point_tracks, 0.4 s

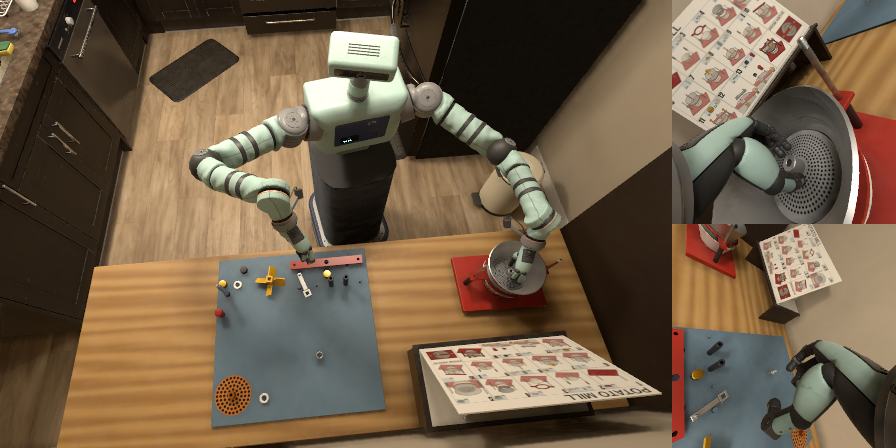R -98 81 981, -12 48 87, 63 71 -31, 28, tips 13 12 90, 13 67 92, 5 36 62. L 550 148 1117, 1 44 90, 19 -88 43, 33, tips 13 -17 105, 18 -63 106, 4 -62 105. Base. Camera 1207, -1 -43 -90
0: (300.8, 232.4, 0.877)
1: (294.1, 246.0, 0.989)
2: (304.6, 258.7, 0.974)
3: (0.013, 0.012, 0.090)
4: (0.013, 0.067, 0.092)
5: (0.005, 0.036, 0.062)
10: (528.6, 256.5, 1.010)
11: (510.0, 262.3, 1.129)
12: (510.4, 278.2, 1.106)
13: (0.013, -0.017, 0.105)
14: (0.018, -0.063, 0.106)
15: (0.004, -0.062, 0.105)
base: (0.000, 0.000, 0.000)

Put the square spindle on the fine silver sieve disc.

0: (300.8, 232.3, 0.877)
1: (294.1, 245.8, 0.988)
2: (304.6, 258.6, 0.974)
3: (0.012, 0.011, 0.090)
5: (0.005, 0.037, 0.062)
10: (541.3, 247.4, 0.945)
11: (520.1, 254.4, 1.065)
12: (520.7, 271.3, 1.041)
13: (0.012, -0.016, 0.105)
base: (0.000, 0.000, 0.001)
